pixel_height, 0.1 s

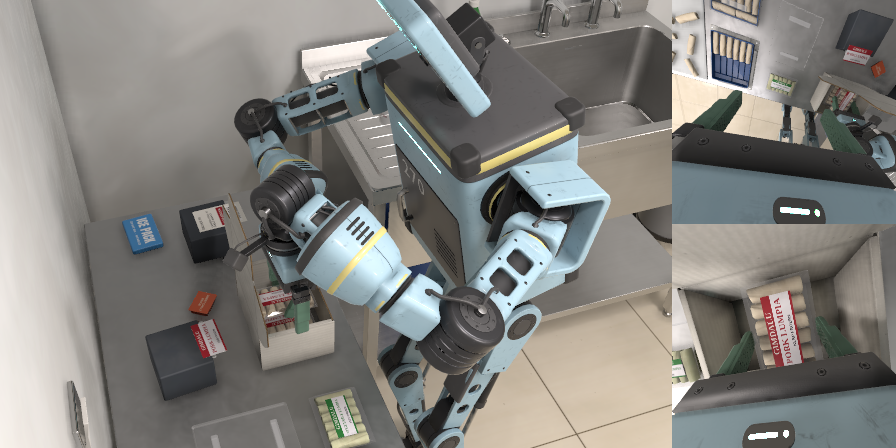R -106 1244 1163, -39 91 -14, -32 1 95, 83. L -72 926 861, 0 100 0, -39 0 92, 110. Base. Camera 1329, 0 67 75, 100 0 0

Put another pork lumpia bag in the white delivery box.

R284304059500500500496 L287297403 B500500500
